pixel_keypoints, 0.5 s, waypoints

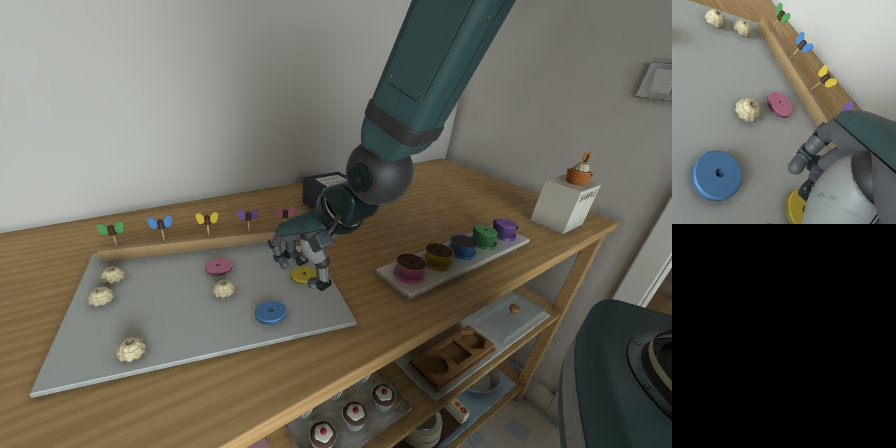R -60 86 534, -7 88 47, -75 -36 56, 32, tips 15 15 109, 16 79 109, 6 43 74. Base. Camera 1213, 7 -88 -47

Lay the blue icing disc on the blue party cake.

R432512477447624480422601479t500500500i500500500m500500500 B500500500
